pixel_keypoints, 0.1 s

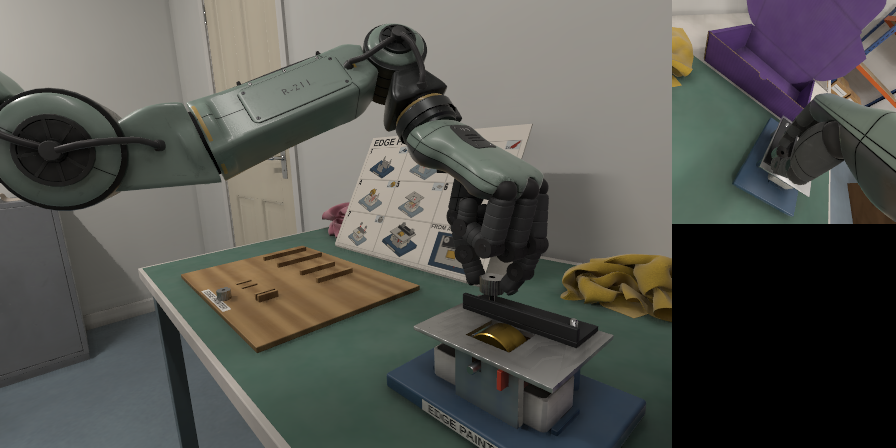R 163 52 396, 5 98 19, 59 12 -80, 7, tips 20 38 148, 21 75 150, 8 54 76, -14 51 67. Camera 251, -7 -98 -20

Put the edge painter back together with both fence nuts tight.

R657406501645574495661581510t501511497i502489497m500500501r500500500
